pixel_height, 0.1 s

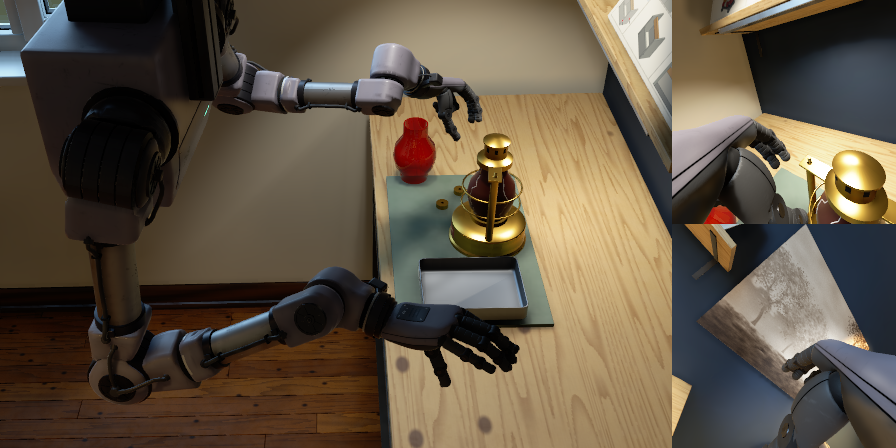R 173 929 852, 61 72 -32, 70 -69 -20, 96, tips 15 -12 123, 26 105 124, 5 106 125, -16 106 122, -40 102 103. L 240 978 1554, 41 89 -21, -61 9 -79, 56, tips 15 -11 124, 24 -82 126, 5 -82 125, -11 -40 66, -27 -38 59. Base. Camera 1230, -1 62 78, 100 2 0

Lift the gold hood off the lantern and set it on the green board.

R475365301 L469122270491485493501t500500500i500500500m500500500r500500500l500500500 B500500500
